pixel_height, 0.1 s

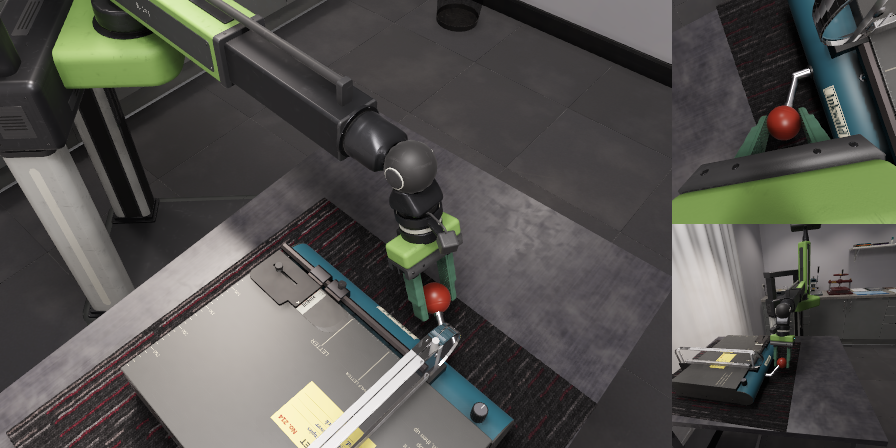R 151 849 531, 21 94 -26, -79 1 -62, 51. Camera 909, -1 77 63, 100 1 0

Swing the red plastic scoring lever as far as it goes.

R433301054505500505495
